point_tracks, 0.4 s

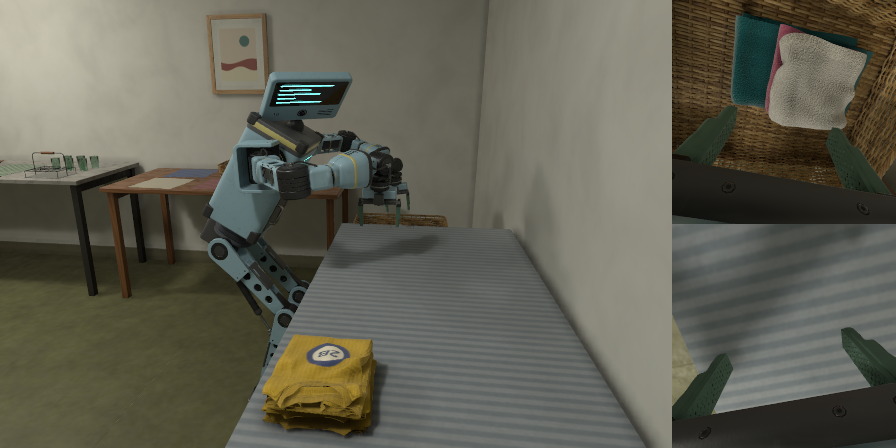R 147 -5 1626, 3 92 38, 99 3 -15, 110. L 300 -75 2312, 15 95 26, 98 -10 -19, 90. Base. Camera 1388, -1 -96 -29
0: (378.7, 187.8, 1.580)
1: (359.3, 220.8, 1.636)
2: (397.6, 222.1, 1.617)
10: (394.2, 183.2, 2.280)
11: (408.5, 206.2, 2.301)
12: (385.6, 208.6, 2.323)
base: (0.000, 0.000, 0.000)

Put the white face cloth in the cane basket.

0: (378.7, 187.9, 1.580)
1: (359.3, 220.8, 1.636)
2: (397.6, 222.1, 1.617)
10: (403.7, 172.0, 2.227)
11: (417.9, 196.9, 2.250)
12: (390.2, 197.2, 2.271)
